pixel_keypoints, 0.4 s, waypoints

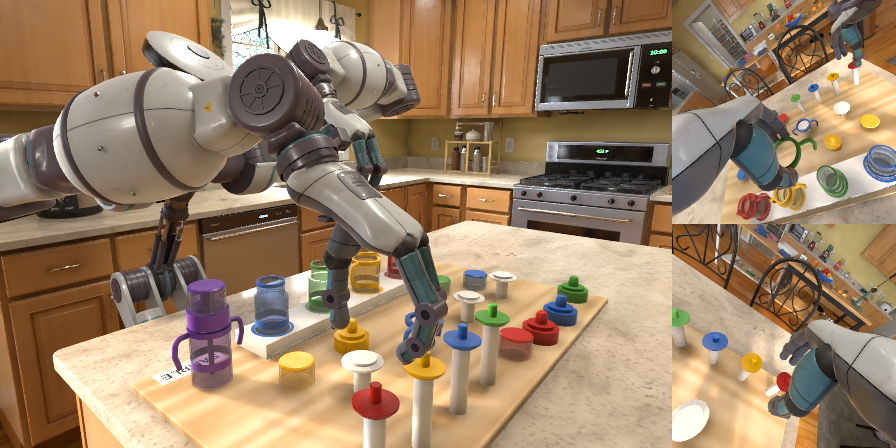R 40 104 462, 0 98 22, 75 15 -64, 72, tips 21 11 153, 34 104 155, 9 104 154. L 18 -65 829, 1 98 20, -81 -11 58, 54, tips 22 -20 153, 34 -94 154, 9 -93 154. Base. Camera 373, 0 -98 -21

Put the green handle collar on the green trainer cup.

R543494408503658421585707399t500500500i500500500m500500500 L487429511476522505500528517t501483498i499509499m500509498 B500500500
